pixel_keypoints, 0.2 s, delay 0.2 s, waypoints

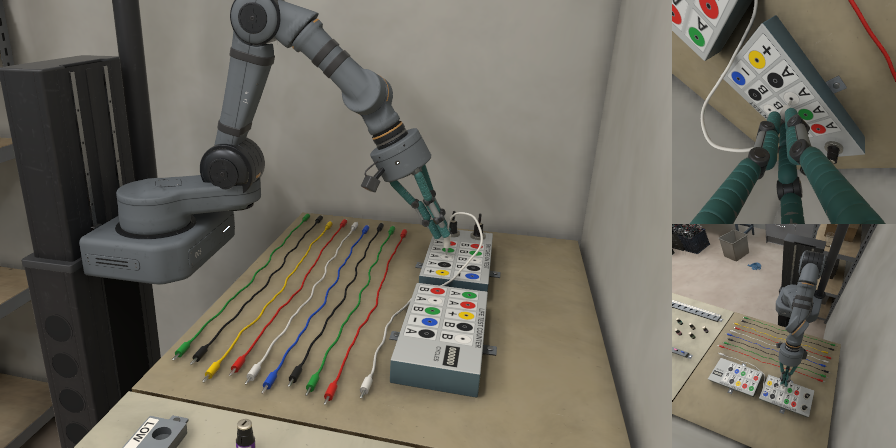R 204 12 1146, 50 84 23, -84 40 37, 8. Base. Camera 1340, 1 -93 -36

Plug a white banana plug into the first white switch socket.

R575438504608514505599519502 B500500500
